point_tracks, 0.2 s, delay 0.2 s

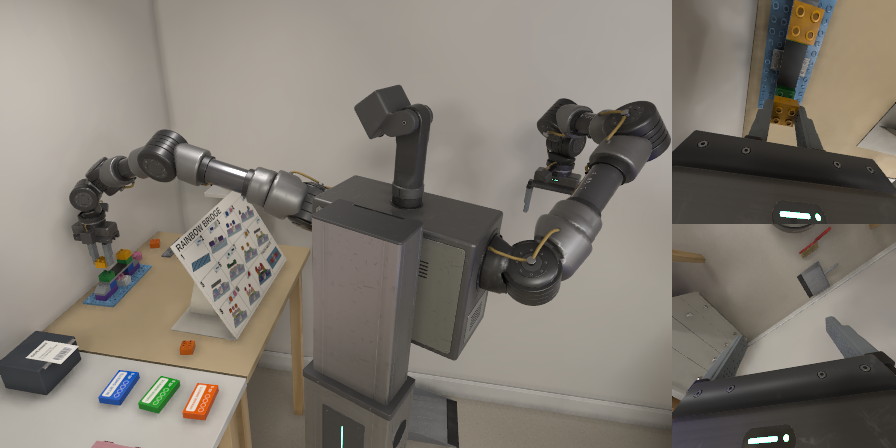R 599 -31 1320, -1 89 45, -83 -26 49, 110. L -679 106 1366, -1 89 45, 99 7 -13, 31. Base. Camera 833, 1 -89 -45
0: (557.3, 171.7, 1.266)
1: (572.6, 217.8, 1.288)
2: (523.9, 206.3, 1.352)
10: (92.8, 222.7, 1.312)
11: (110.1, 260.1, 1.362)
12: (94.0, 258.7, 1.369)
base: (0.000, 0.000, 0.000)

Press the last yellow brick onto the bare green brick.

0: (557.4, 171.8, 1.266)
1: (572.7, 217.9, 1.288)
2: (524.0, 206.4, 1.352)
10: (94.3, 227.1, 1.319)
11: (106.4, 263.9, 1.371)
12: (100.0, 263.3, 1.374)
